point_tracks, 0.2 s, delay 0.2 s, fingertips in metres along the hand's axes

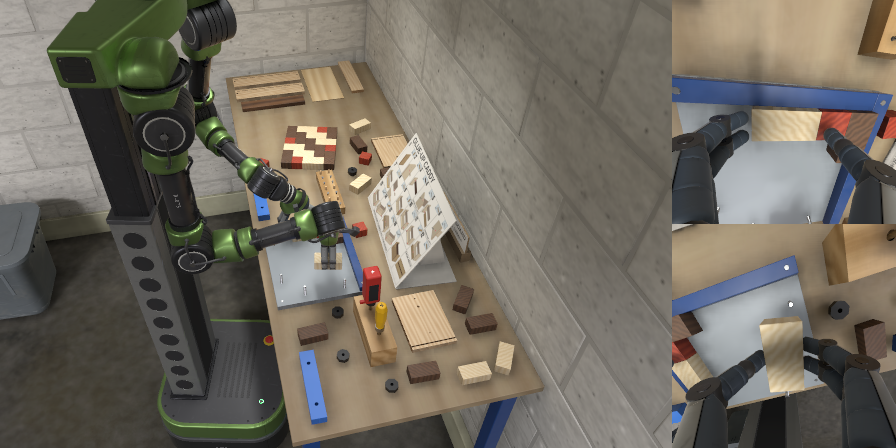R -21 98 1645, 0 72 70, 2 69 -72, 35, tips 0 -26 145, 12 26 147, -12 26 146. L -110 11 1837, 15 68 72, 96 -27 5, 83, tips 0 53 145, 12 -47 147, -12 -46 147. Base. Camera 1345, 0 -72 -69
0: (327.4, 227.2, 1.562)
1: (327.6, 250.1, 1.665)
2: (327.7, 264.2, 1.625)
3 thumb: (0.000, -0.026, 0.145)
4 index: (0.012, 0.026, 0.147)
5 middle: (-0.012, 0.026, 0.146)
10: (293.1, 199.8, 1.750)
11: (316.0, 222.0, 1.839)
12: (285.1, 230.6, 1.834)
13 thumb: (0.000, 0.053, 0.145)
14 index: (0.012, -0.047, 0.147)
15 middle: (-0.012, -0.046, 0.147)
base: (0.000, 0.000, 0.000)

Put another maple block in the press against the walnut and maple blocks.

0: (325.1, 224.3, 1.592)
1: (325.1, 248.9, 1.689)
2: (325.7, 258.7, 1.661)
3 thumb: (0.000, -0.016, 0.142)
4 index: (0.012, 0.015, 0.144)
5 middle: (-0.012, 0.016, 0.143)
10: (306.2, 181.4, 1.768)
11: (324.0, 200.7, 1.872)
12: (299.9, 216.4, 1.837)
13 thumb: (0.000, 0.048, 0.145)
14 index: (0.012, -0.046, 0.147)
